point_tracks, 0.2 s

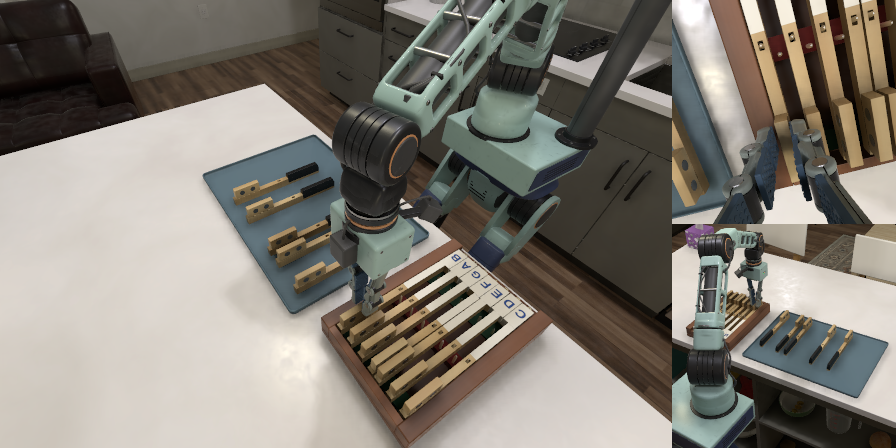R 46 116 546, 2 70 72, 55 59 -59, 15. Base. Camera 562, -1 -69 -72
0: (367.7, 247.3, 0.460)
1: (357.5, 289.1, 0.556)
2: (370.8, 304.9, 0.535)
base: (0.000, 0.000, 0.000)

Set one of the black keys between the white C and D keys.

0: (368.3, 220.4, 0.461)
1: (358.1, 266.7, 0.557)
2: (371.5, 281.7, 0.536)
